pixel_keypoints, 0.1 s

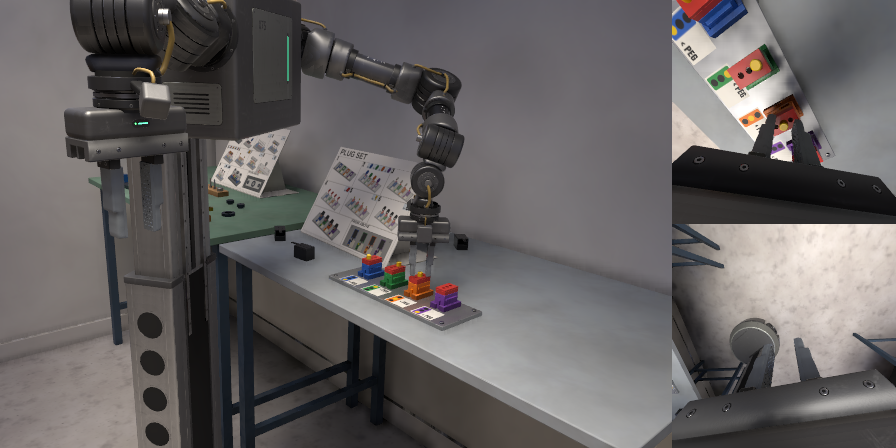R -214 -2 611, -2 96 27, -65 19 -73, 28. L 191 104 1295, -3 97 26, 100 5 -6, 24. Base. Camera 503, 2 -97 -26

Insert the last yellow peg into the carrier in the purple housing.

R292326500 L586472504594549503572547504 B500500500
